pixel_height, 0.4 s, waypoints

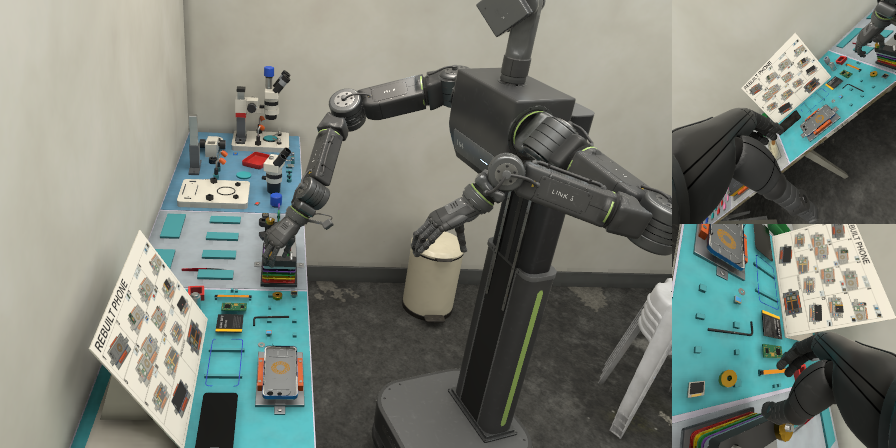R -90 895 1403, -17 96 20, -65 4 -76, 40, tips 13 13 105, 20 66 106, 5 65 105, -8 33 56, -18 33 50. L 256 629 1064, 0 100 0, 100 0 9, 81, tips 13 10 103, 18 -89 104, 3 -90 105, -11 -90 102, -24 -88 86. Base. Camera 1016, 4 48 87, 100 -7 0

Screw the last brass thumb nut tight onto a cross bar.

R278285042506471508501i500500500m500501499r500500500l500500499 L439247387 B500500500
